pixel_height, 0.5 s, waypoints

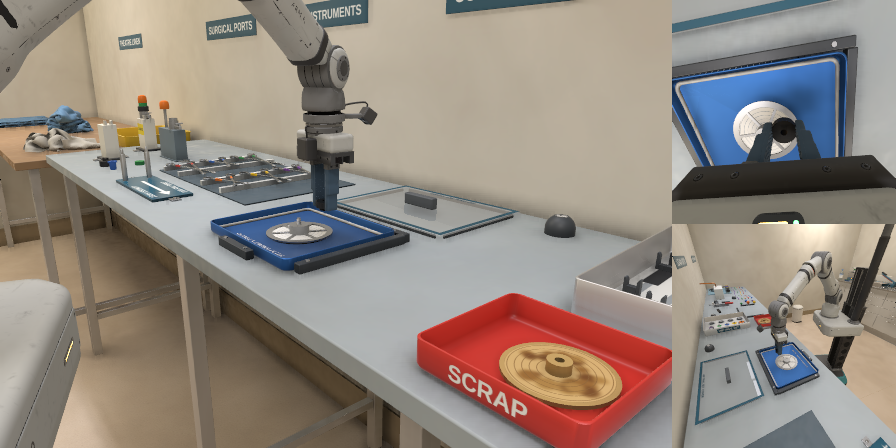R -23 226 887, -1 100 0, 56 1 -83, 29. Camera 294, 0 29 96, 100 1 0

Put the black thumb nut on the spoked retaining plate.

R298205058500493500471
